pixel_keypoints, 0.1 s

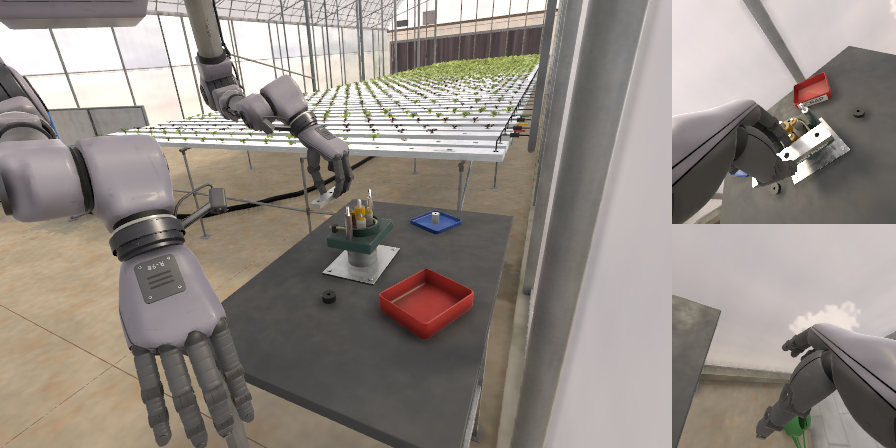R -124 154 364, 8 91 41, 56 30 -77, 96, tips 15 -12 123, 26 105 124, 5 106 125, -16 106 122, -40 102 103. L -12 -73 777, 9 91 41, -87 -13 48, 19, tips 15 -30 124, 22 -64 126, 5 -63 126, -12 -41 58, -27 -38 53. Camera 412, -8 -91 -41

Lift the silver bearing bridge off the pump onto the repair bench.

R349574500 L475391547477467539486469549t502483495i499510497m500509496r500499498l500499498
